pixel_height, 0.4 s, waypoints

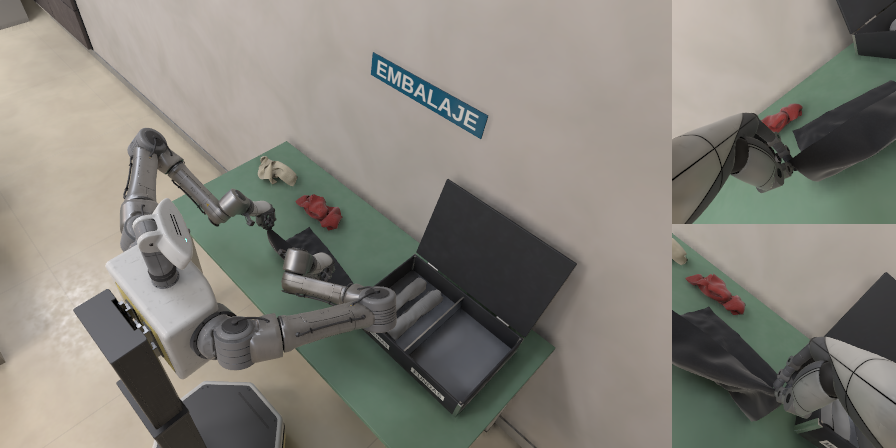R -26 1440 1040, 1 100 2, 73 -2 69, 0, tips 19 50 131, 25 62 135, 7 59 134, -11 56 131. L -238 1438 1267, 1 100 2, -73 2 -68, 0, tips 19 -51 131, 24 -62 135, 5 -54 132, -11 -55 132. Base. Camera 1603, 2 75 67, 100 -2 0

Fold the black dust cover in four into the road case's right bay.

R309287127498500501500t501518491i497484493m500495497r500500500 L257238128498500501500t501482491i497517493m500502499r500500500
